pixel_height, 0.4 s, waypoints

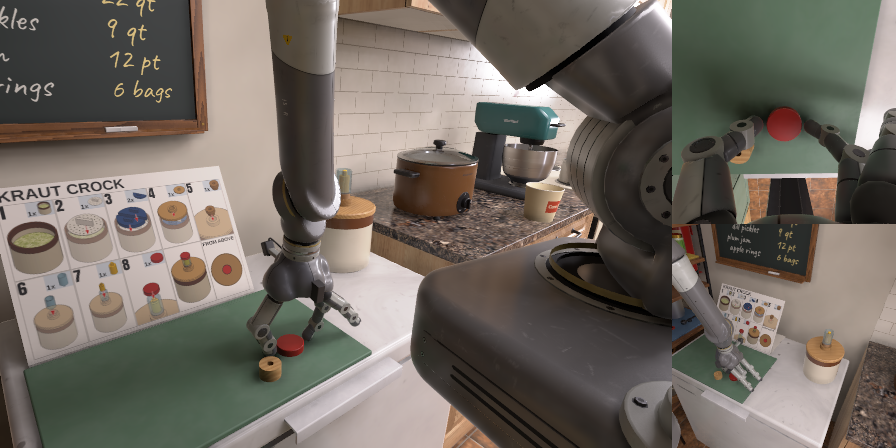R -58 438 619, -9 99 11, 78 0 62, 56, tips 0 -41 176, 30 125 157, 0 38 178, -30 124 157. Camera 472, 2 34 94, 100 -5 0

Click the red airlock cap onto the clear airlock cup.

R290337032500500499478t500506500i500500500m500493500r500500500
